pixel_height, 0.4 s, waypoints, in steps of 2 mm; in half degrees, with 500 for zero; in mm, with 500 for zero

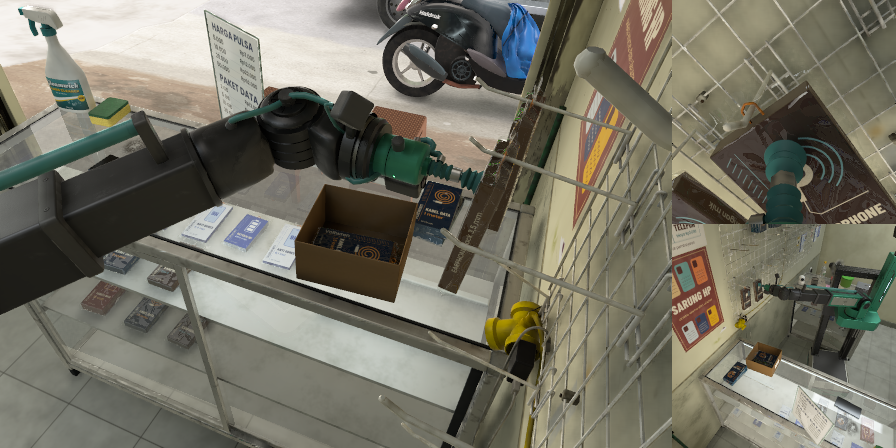R 135 269 347, 89 -1 -45, -41 40 -82, 0. Camera 1607, 1 68 73, 100 -2 0

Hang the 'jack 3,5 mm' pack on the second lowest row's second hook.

R507194666495500490500
